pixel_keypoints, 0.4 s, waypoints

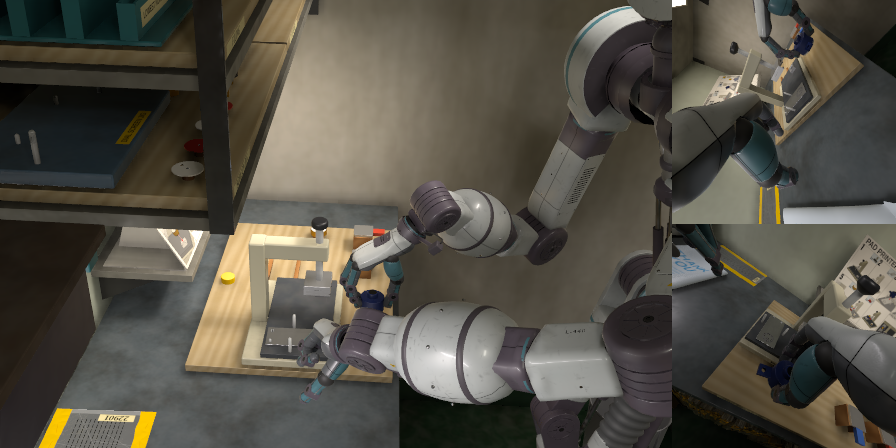R 77 161 1684, -4 86 50, -100 -6 3, 43, tips 22 24 153, 29 87 155, 5 88 154. L -56 281 1444, -52 71 47, 11 60 -79, 43, tips 21 -15 153, 21 -102 155, 8 -55 93. Base. Camera 1137, 2 -86 -52

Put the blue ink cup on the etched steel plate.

R503560468512633468489629471t502528493i500482495m501490497 L503662500470746498468704501t500500500i500500500m500500500 B500500500
